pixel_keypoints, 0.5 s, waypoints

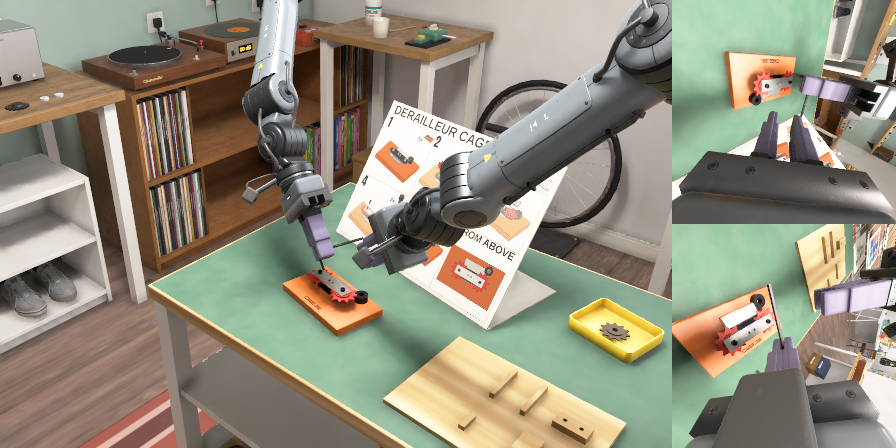R -21 47 1113, 35 92 -19, 36 -32 -87, 3. L 56 48 1067, -38 27 88, -34 -93 14, 20. Base. Camera 1539, 0 -87 -49

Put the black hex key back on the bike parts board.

R463445500484542498488538502 L554487526518504524526537523 B500500500
